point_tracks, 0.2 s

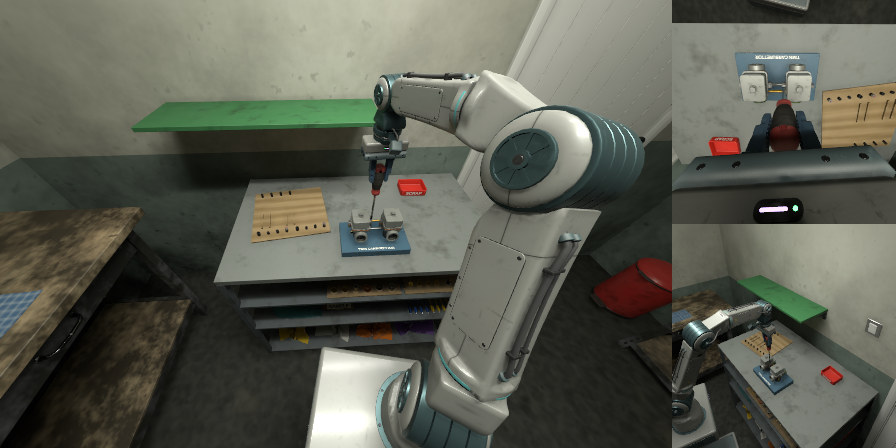R 124 -137 653, -1 66 75, -99 10 -10, 31. Camera 672, 0 -69 -72
0: (384.8, 137.2, 0.563)
1: (386.0, 175.4, 0.656)
2: (368.9, 176.8, 0.651)

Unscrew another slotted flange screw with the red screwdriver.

0: (381.9, 136.9, 0.563)
1: (383.5, 177.3, 0.649)
2: (369.2, 174.4, 0.659)
